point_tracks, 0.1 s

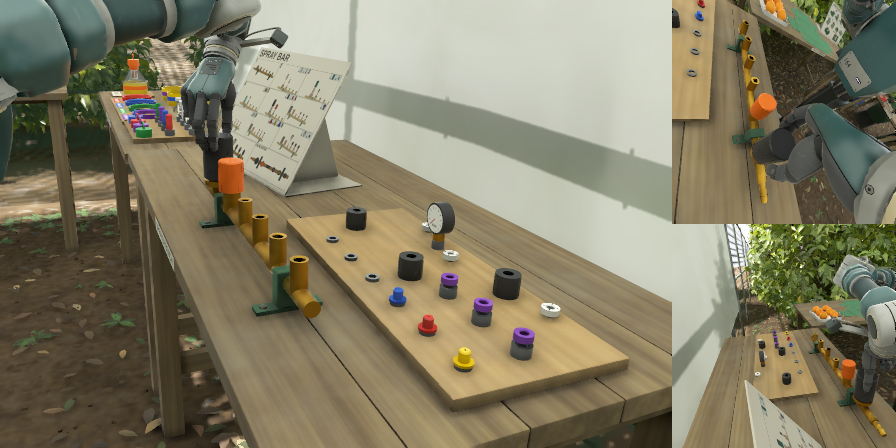R -208 -151 1044, -3 94 34, -22 33 -92, 60, tips 15 9 125, 24 84 126, 7 84 125, -10 41 65, -22 38 58. Base. Camera 369, 4 -94 -34
0: (214.2, 67.3, 1.003)
1: (225.5, 133.1, 1.081)
2: (207.2, 142.1, 1.007)
3: (0.015, 0.009, 0.125)
4: (0.024, 0.084, 0.126)
5: (0.007, 0.084, 0.125)
6: (-0.010, 0.041, 0.065)
7: (-0.022, 0.038, 0.058)
base: (0.000, 0.000, 0.000)

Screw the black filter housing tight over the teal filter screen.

0: (214.4, 67.0, 1.003)
1: (214.9, 132.7, 1.079)
2: (219.6, 141.9, 1.007)
6: (-0.010, 0.040, 0.065)
7: (-0.021, 0.039, 0.059)
